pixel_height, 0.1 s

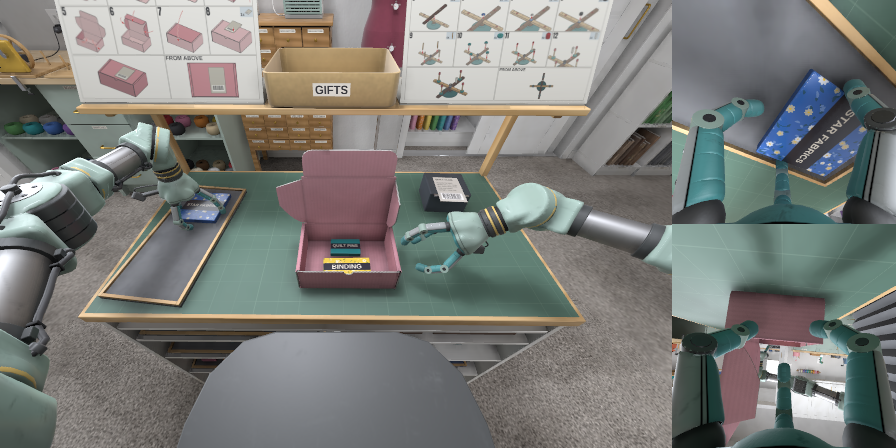R 185 461 360, -79 61 6, -32 -31 -90, 66, tips 0 -41 146, 36 21 147, -35 20 147. L -417 520 523, 0 100 0, -84 -1 54, 111, tips 0 79 146, 30 -17 145, -65 -42 147. Base. Head 0 46. Camera 545, 0 72 69, 100 0 0

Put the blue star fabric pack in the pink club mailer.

R414248084500500500499t500500500i500500499m500500499 L190217038500500500485t500489503i499500500m511513503 B500500500 E500500
